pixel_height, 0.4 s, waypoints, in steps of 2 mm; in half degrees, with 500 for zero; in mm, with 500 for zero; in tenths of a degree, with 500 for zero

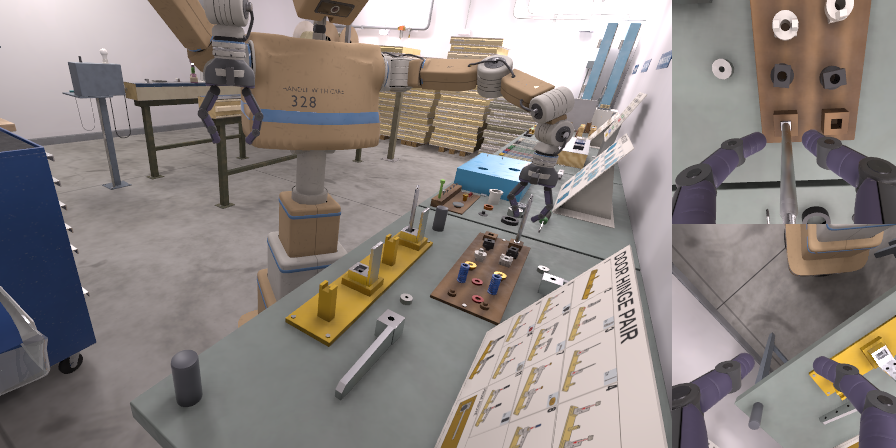R -202 164 747, 0 100 0, 97 0 25, 50, tips 0 -34 146, 0 33 147. L 572 363 934, 0 100 0, -82 0 57, 30, tips 0 23 146, 0 -23 146. Base. Camera 1311, 3 42 91, 100 -8 0

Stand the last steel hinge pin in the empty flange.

R232136573500500500501t500499499i500500500 L524217464500498499501t500500500i500499500 B500500500
